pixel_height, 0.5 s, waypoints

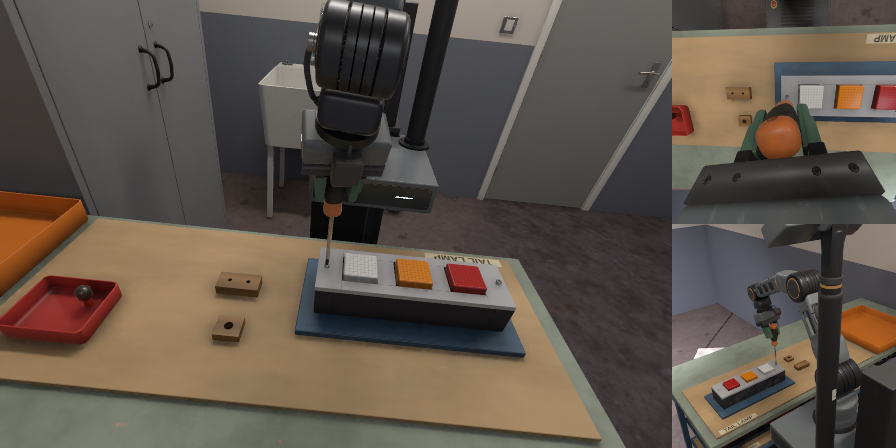R 19 222 398, -4 92 38, 99 -1 11, 33. Base. Camera 461, 5 58 81, 100 -8 0

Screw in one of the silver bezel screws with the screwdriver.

R340179247499425500467 B500500500
